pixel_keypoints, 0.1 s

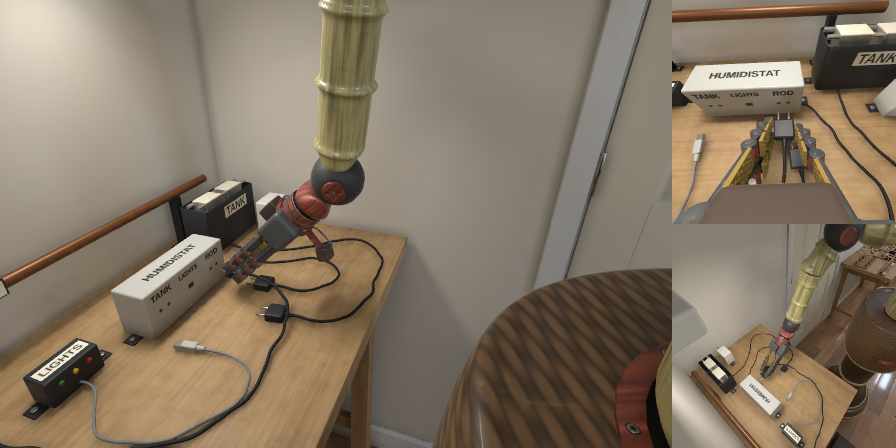R -178 75 748, -65 52 55, 36 -43 83, 33. Camera 470, -2 -89 -45

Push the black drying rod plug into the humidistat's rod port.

R441508502403561520409553483
